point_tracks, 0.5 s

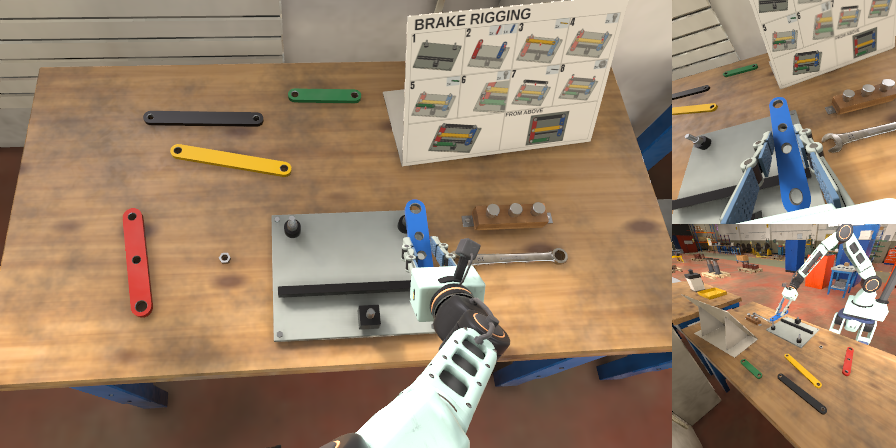R 149 42 923, -8 -39 92, 100 -4 7, 35. Base. Camera 1812, 5 -40 -91
0: (439.6, 281.5, 0.813)
1: (405.7, 247.9, 0.921)
2: (437.4, 246.6, 0.925)
base: (0.000, 0.000, 0.000)

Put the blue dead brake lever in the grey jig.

0: (434.2, 284.7, 0.832)
1: (411.7, 250.9, 0.941)
2: (422.9, 250.5, 0.942)
